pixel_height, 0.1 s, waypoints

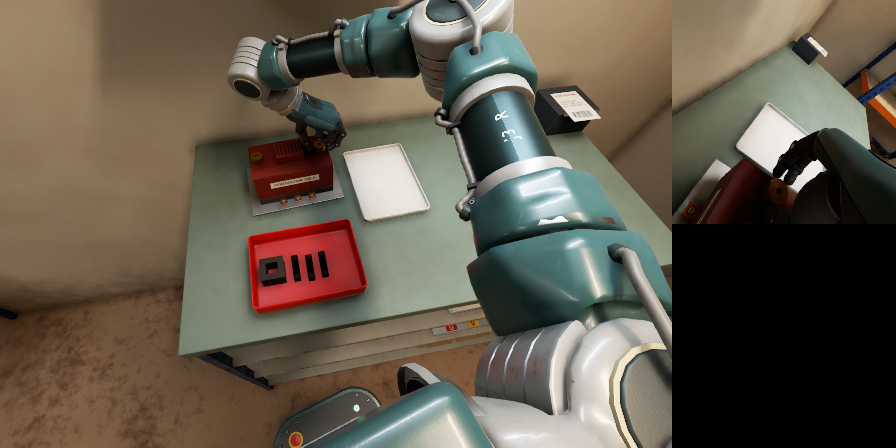R -35 486 518, 0 100 -1, 97 0 24, 29, tips 15 23 124, 24 66 125, 6 67 125, -10 43 56, -22 42 51. Base. Head -24 57. Camera 605, 0 84 54, 100 0 0

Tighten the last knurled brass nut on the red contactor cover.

R319143120500425500509t500497500i500506500m500505500r500498506l501496505 B500500500 E502498
